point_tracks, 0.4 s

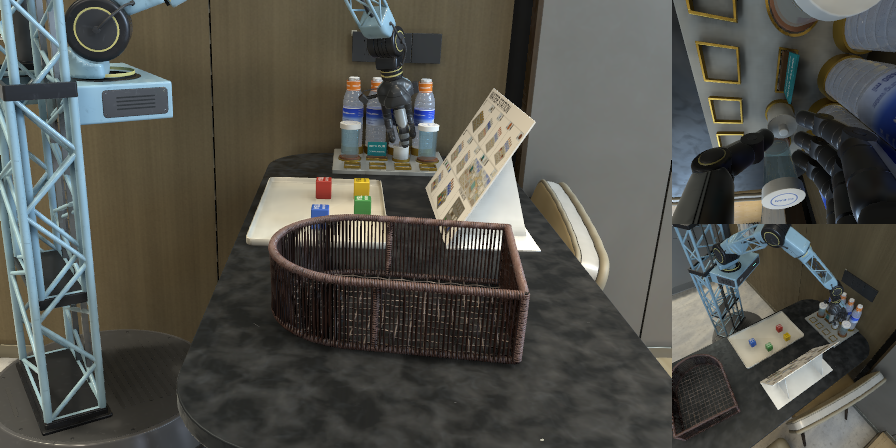R 192 -251 2059, 21 85 48, -6 -48 88, 26, tips 0 -26 176, 30 23 178, 0 24 178, -30 23 178. Base. Camera 523, 2 -94 -33
0: (395.0, 95.9, 2.001)
1: (403.2, 138.3, 2.039)
2: (400.9, 132.3, 2.079)
3: (0.000, -0.026, 0.176)
4: (0.030, 0.023, 0.178)
5: (0.000, 0.024, 0.178)
6: (-0.030, 0.023, 0.178)
base: (0.000, 0.000, 0.000)

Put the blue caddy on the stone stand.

0: (391.6, 87.4, 1.944)
1: (400.4, 132.6, 1.972)
2: (397.1, 124.1, 2.030)
3: (0.000, -0.036, 0.176)
4: (0.030, 0.033, 0.178)
5: (0.000, 0.033, 0.178)
6: (-0.030, 0.033, 0.178)
